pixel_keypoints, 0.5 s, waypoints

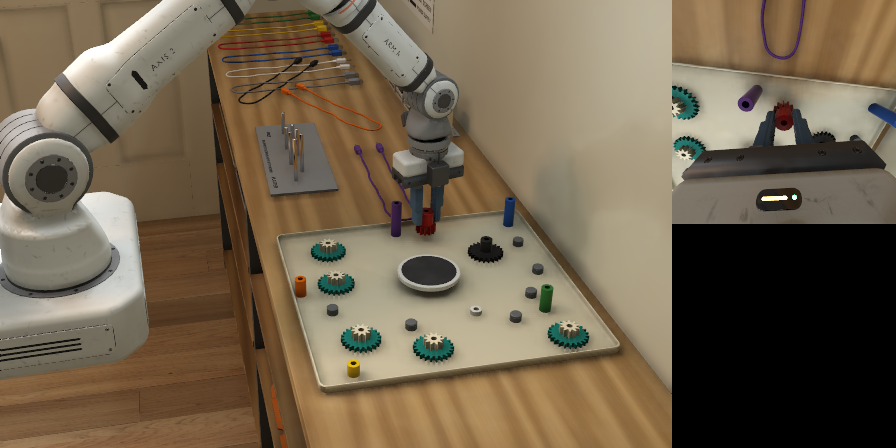R 154 -15 1615, 2 86 50, 92 -21 33, 24. Base. Camera 837, -1 -87 -49

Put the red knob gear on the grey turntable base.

R568296505557395506575390503 B500500500
